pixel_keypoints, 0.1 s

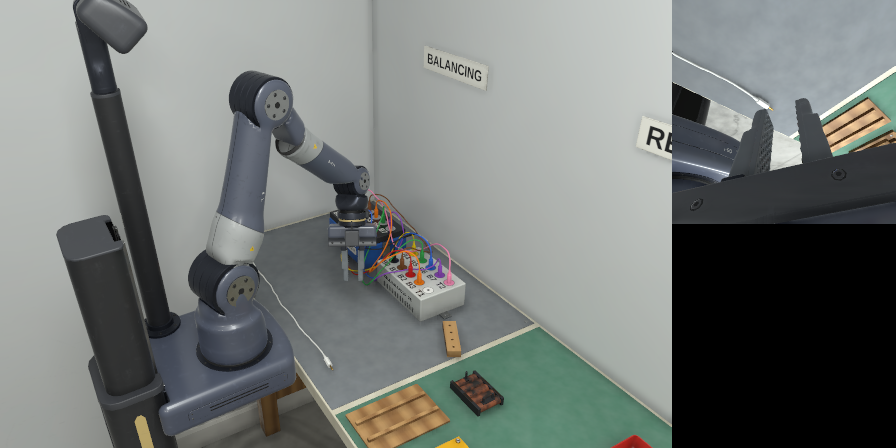R 41 121 1414, 2 99 15, 100 -1 -6, 23. Base. Camera 966, -4 -87 -49

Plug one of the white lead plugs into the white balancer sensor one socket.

R507516516499592502517591503 B500500500
